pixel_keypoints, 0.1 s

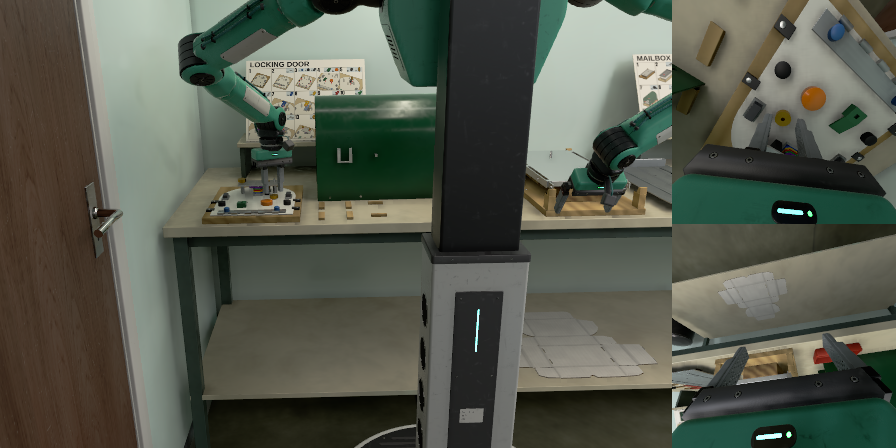R 595 -41 1453, 0 58 82, -100 2 -1, 110. L -188 -107 1801, 1 95 32, -88 16 -44, 35. Base. Camera 532, -1 -95 -32

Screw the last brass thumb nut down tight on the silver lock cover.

R762426500 L435392503428453503445449503 B500500500
